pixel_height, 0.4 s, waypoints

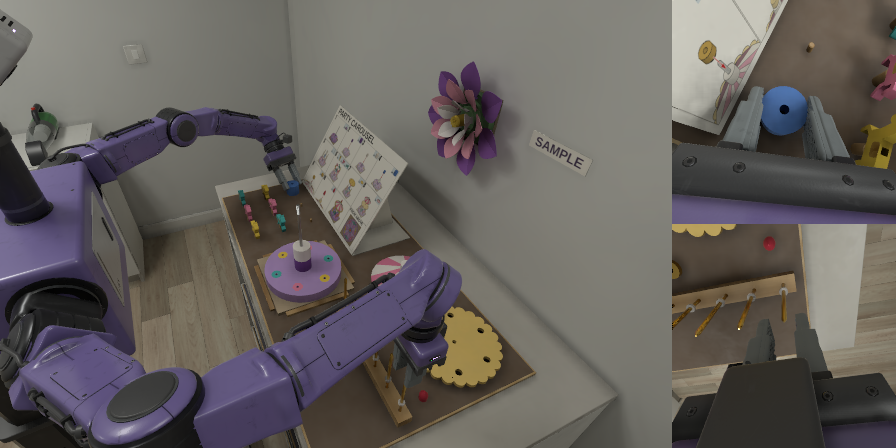R 115 585 340, 0 100 0, 40 0 -92, 24. L -156 712 1106, 43 72 -54, -78 0 -63, 41. Camera 755, 0 63 78, 100 1 0

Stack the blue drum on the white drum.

R407369169 L291177066500500500460
